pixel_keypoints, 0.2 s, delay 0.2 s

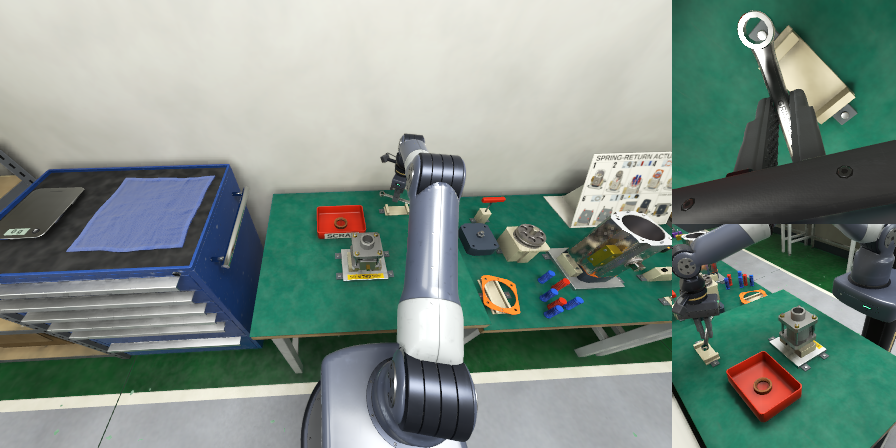R 233 -103 951, -3 65 76, 45 -68 59, 12. Base. Head -3 50. Camera 753, 0 -64 -77

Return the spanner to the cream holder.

R563436555557473554555467547 B500500500 E500500
